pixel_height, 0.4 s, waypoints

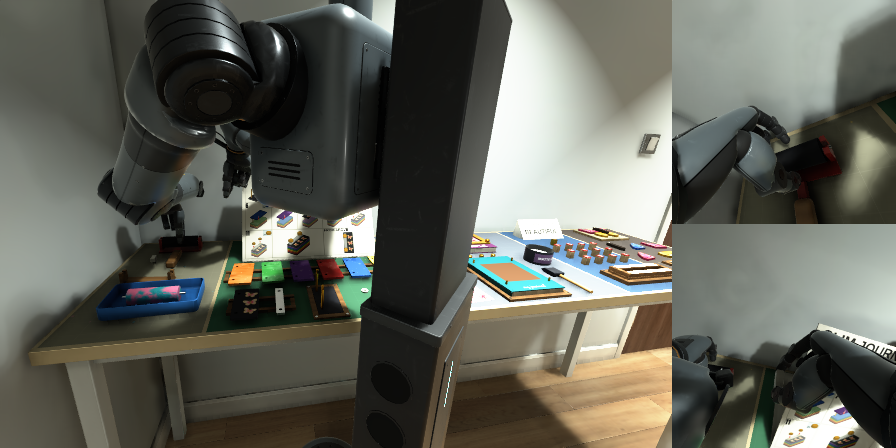R -313 187 903, -28 96 -5, 4 6 100, 10, tips 17 28 123, 25 65 124, 6 45 63, -14 43 56. L -489 342 927, 5 100 1, 48 -2 -88, 28, tips 17 -15 124, 26 -77 125, 6 -43 74, -13 -40 66. Base. Camera 389, 1 29 96, 100 -4 0

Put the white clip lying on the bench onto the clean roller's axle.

R228191201500500500490t502510498i499490497m500500500r500500500 L166231076502499497496t500497500i500502500m500500500r500500501
